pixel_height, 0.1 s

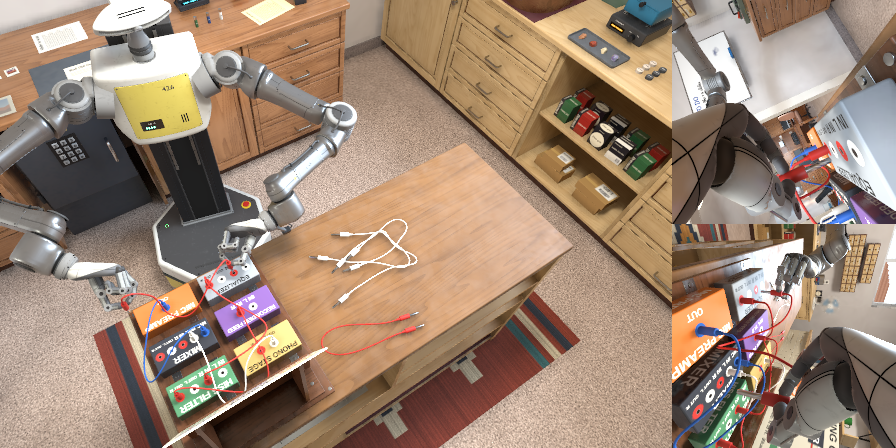R -502 1081 472, 45 59 -67, 83 0 56, 0, tips 18 39 122, 19 63 124, 7 49 68, -11 47 60. L -282 1169 642, -31 25 -92, 95 1 -32, 0, tips 18 -38 123, 19 -62 124, 7 -48 68, -11 -46 61. Base. Camera 1288, 1 83 55, 100 -2 0

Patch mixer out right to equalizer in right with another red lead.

R124305207t501510496i501490496m500500500r500500500 L229262110495500506499t498493497i500504498m500500500r500501499 B500500500
